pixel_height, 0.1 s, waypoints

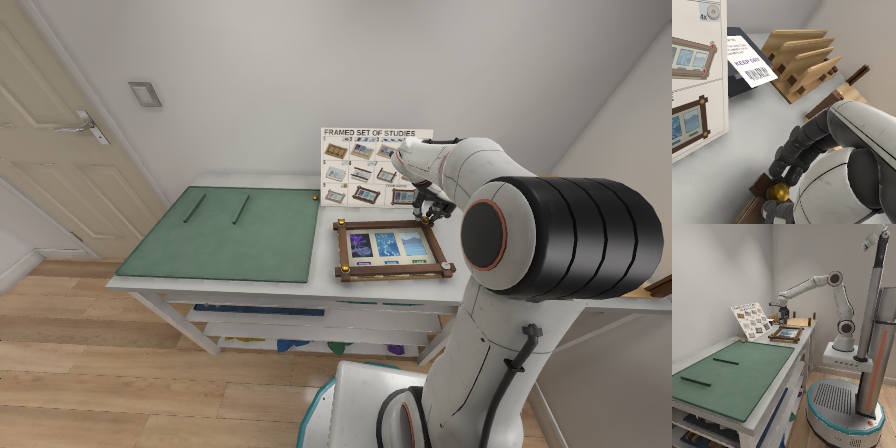R 315 540 576, 0 100 -1, 96 0 29, 28, tips 22 43 176, 34 91 178, 9 93 178, -14 57 87, -31 57 78. Base. Camera 609, 0 71 71, 100 0 0

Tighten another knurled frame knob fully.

R425216069500499500499t500499500i499501500m500498500r500500506l501498506 B500499500
